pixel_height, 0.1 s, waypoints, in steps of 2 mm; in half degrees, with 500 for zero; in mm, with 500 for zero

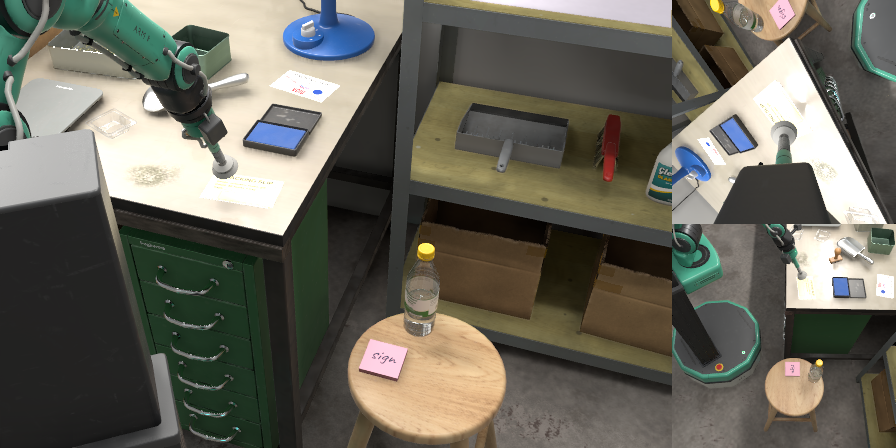R -188 762 1021, 15 92 37, -68 37 -63, 40. Camera 1571, 0 66 75, 100 0 0

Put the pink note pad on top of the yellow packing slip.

R246175410497487488500
